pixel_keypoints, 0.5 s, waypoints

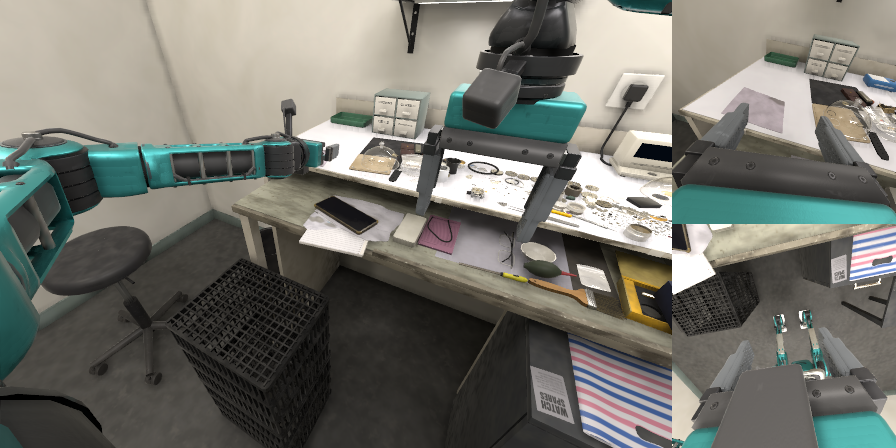R 150 -12 302, 0 81 59, 88 28 -38, 94. L -51 -192 679, 27 -35 90, 96 21 -21, 94. Camera 1218, 0 -81 -59

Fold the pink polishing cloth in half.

L465397550494390550472385535
